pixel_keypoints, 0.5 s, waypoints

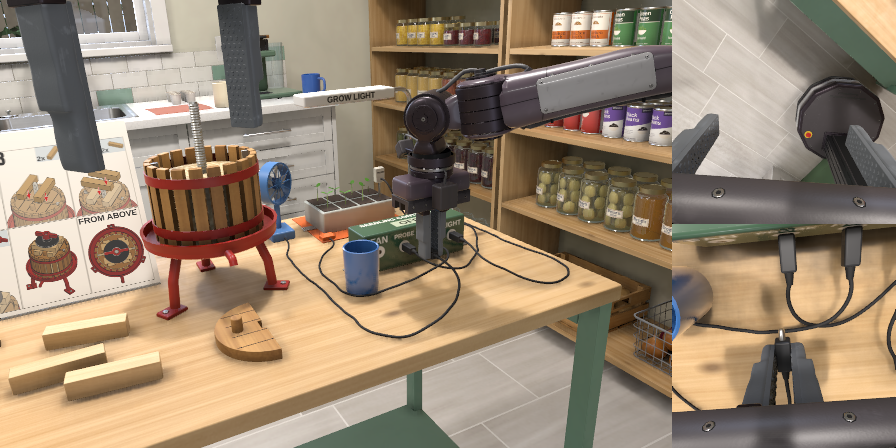R 149 39 846, 5 94 34, 90 -19 38, 12. L -90 -56 303, 5 94 34, 52 -32 79, 110. Camera 399, -5 -94 -34

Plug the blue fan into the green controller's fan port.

R552437548549544548558540542 L300080502
